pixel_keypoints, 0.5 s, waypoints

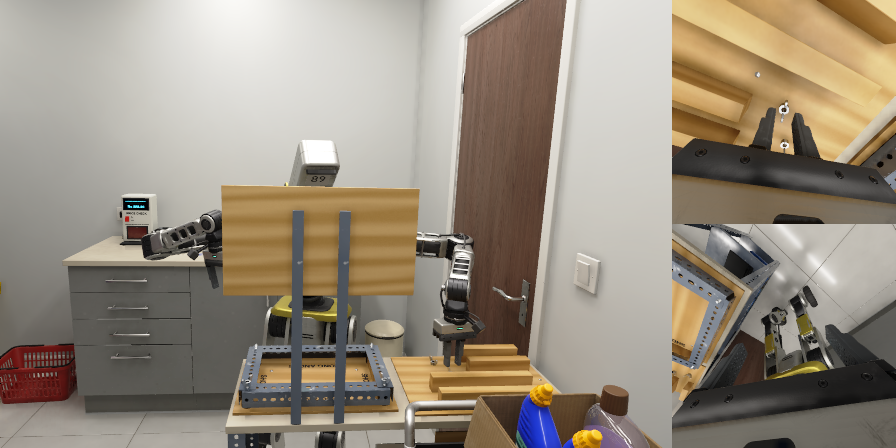R -334 192 1375, 16 96 24, -82 -1 58, 110. L 327 384 1246, -3 98 17, -96 2 -27, 24. Base. Camera 631, 3 -98 -17

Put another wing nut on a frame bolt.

L617657505611718507616716502 B500500500
